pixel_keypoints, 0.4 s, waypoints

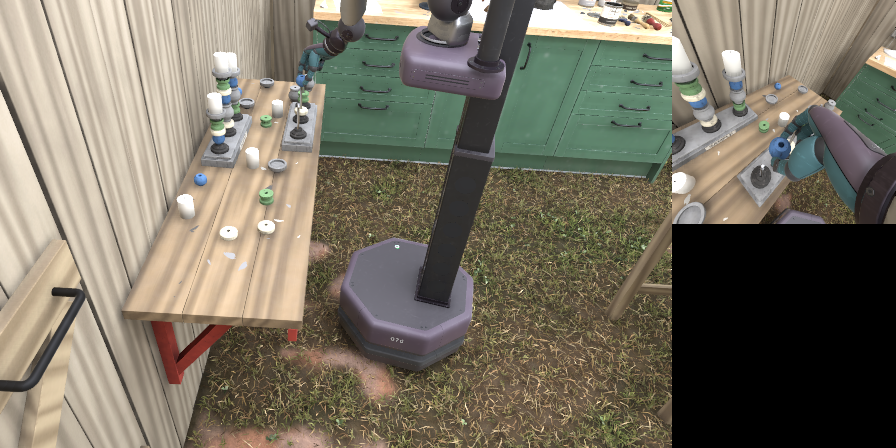R -103 -451 1476, -43 79 44, -40 -61 69, 19, tips 15 23 124, 15 69 125, 7 45 62, -10 43 56, -22 42 50. Base. Camera 1625, 6 -77 -64

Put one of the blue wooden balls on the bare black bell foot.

R488246504473303508470297501t501514497i502487497m500499501r500499500l501500500
